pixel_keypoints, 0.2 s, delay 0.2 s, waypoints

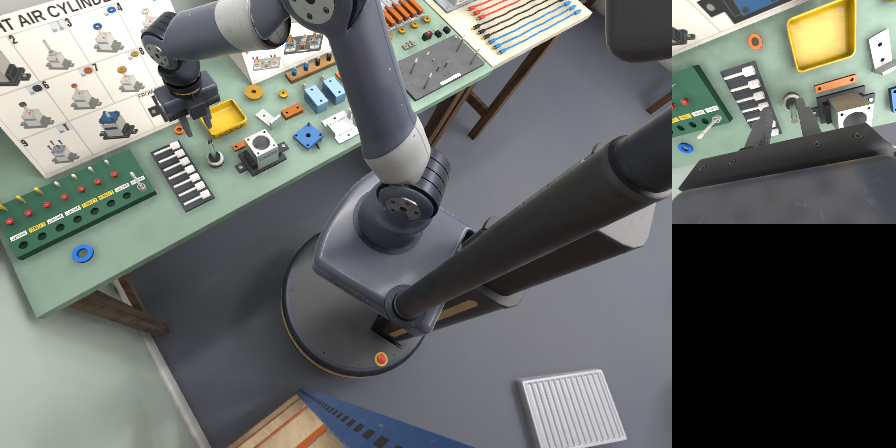R -307 -217 812, -14 39 91, 80 -49 34, 36. Base. Camera 1608, 13 -39 -91

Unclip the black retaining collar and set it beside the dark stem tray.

R361312498361376499384361499 B500500500
